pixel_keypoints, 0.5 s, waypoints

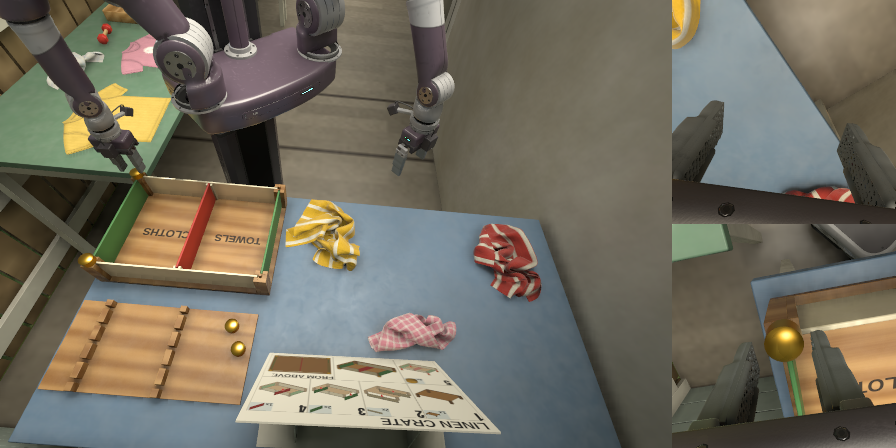R -607 -171 923, -6 55 84, 100 8 1, 44. L 208 -177 880, -6 55 83, 75 -52 40, 94. Base. Camera 1644, 6 -55 -83

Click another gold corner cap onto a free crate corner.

R276372514 L584355500584393500558419500 B500500500
